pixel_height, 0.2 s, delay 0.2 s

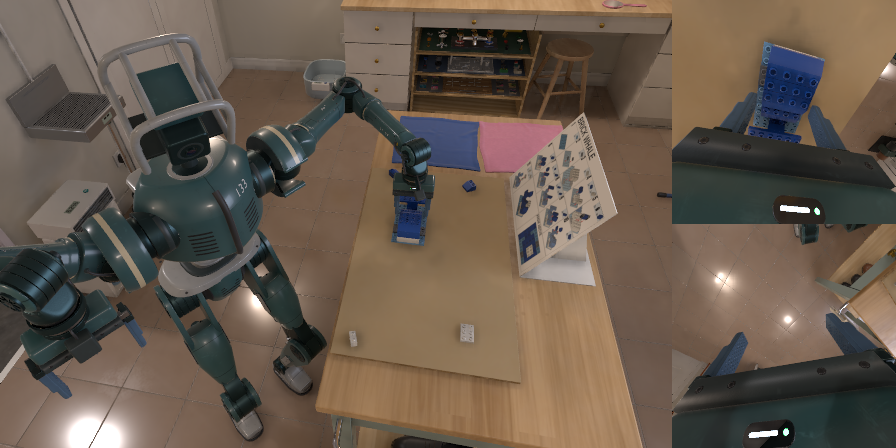R -392 630 338, 0 100 0, 73 0 68, 110. L 172 924 952, 1 100 0, -98 1 19, 73. Base. Camera 1008, -4 71 70, 100 5 0

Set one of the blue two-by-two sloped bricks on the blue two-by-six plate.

R102362378 L426194105500446500473 B500500500
